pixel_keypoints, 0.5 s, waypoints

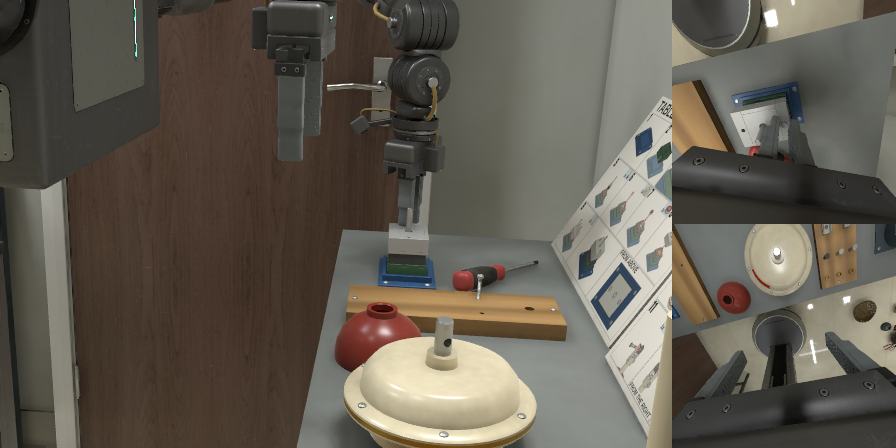R -33 -83 801, -4 96 29, -11 28 -95, 110. L 111 -11 1305, -4 96 29, 48 -23 84, 14. Base. Camera 444, 4 -96 -29

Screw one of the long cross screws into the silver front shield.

R468167500 L577371500564484499579491501 B500500500
